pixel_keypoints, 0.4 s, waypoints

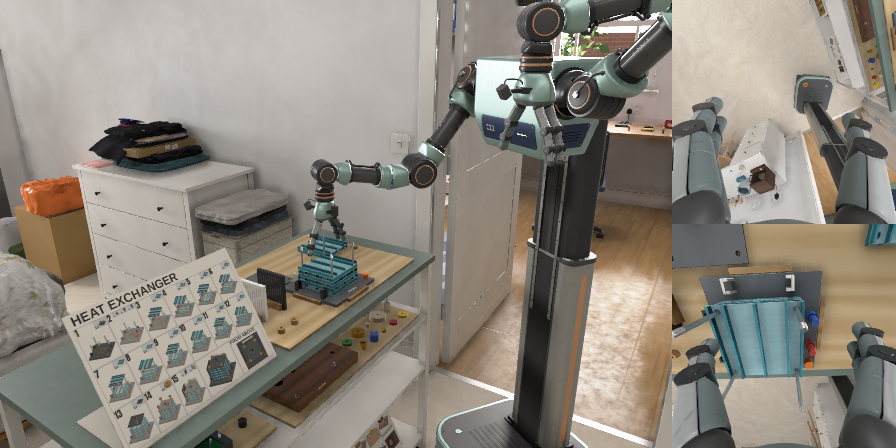R -31 64 1688, 2 94 33, 58 -28 77, 126, tips 0 -81 142, 12 80 144, -12 80 143. L 377 -145 1046, 3 94 34, -35 -31 88, 126, tips 0 75 145, 12 -74 147, -12 -74 147. Base. Camera 759, -3 -94 -33

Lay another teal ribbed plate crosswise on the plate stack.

R485467582474527585498508576t500500500i500500500m500500500 L694294502665378502715398502 B500500500
